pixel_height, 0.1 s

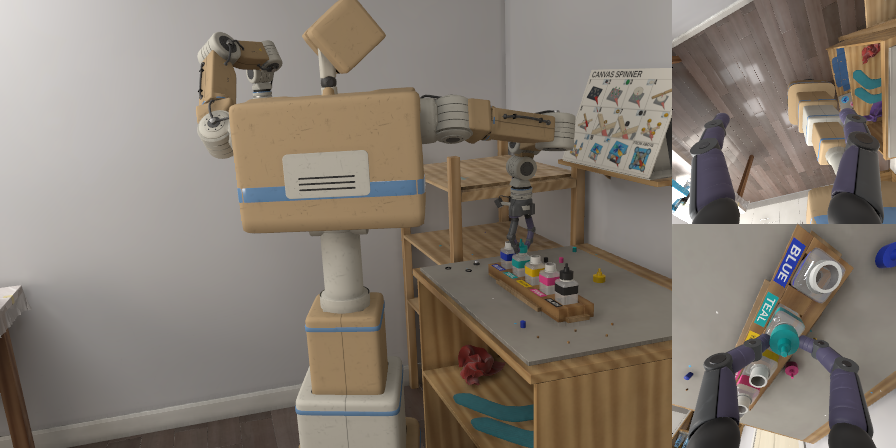R 501 548 1730, 0 100 0, 78 0 63, 28, tips 0 -22 145, 0 22 146. L -234 228 1951, 0 100 0, 99 0 -15, 126, tips 0 75 146, 0 -74 147. Base. Camera 679, -2 24 97, 100 8 0

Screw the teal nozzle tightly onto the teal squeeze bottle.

R521245132500512500498t500498500i500501500 L267147451500500500500 B500500500
